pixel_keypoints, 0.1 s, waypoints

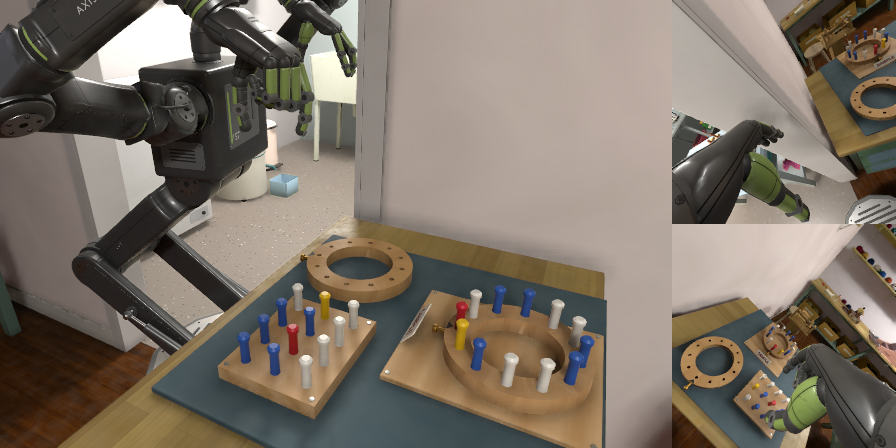R -80 -129 599, 0 90 43, 97 11 -23, 40, tips 15 8 124, 15 84 125, 6 43 74, -10 40 66, -21 39 60. L -29 -331 1007, 0 90 43, -96 -12 24, 96, tips 15 12 123, 21 -106 124, 4 -106 125, -13 -107 122, -28 -104 102. Camera 441, 0 -90 -43

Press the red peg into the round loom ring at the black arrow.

R434217489422367487455371492t500512500i500488500m500500501r500500500l500500500 L485178500460268500512271500
